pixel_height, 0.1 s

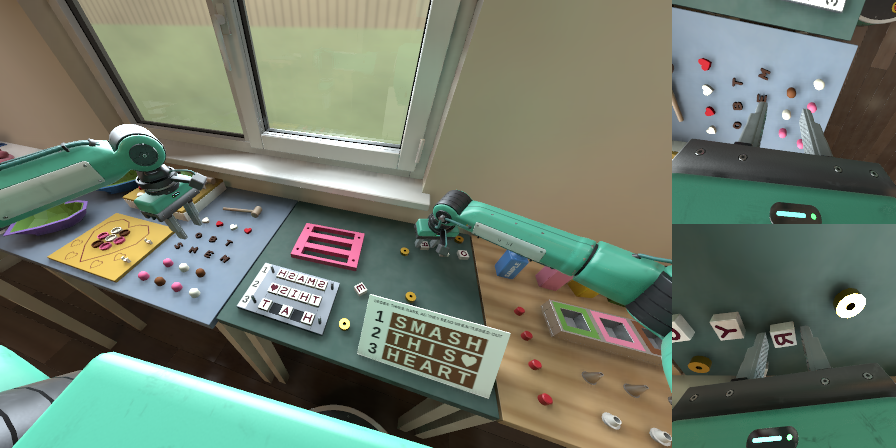R 298 562 499, 1 96 27, -100 0 4, 40. L -368 393 403, 0 100 1, -30 1 -95, 40. Base. Camera 583, 0 69 73, 100 0 0

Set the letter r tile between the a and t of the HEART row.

R424243018500500500477 L188226191 B500500500
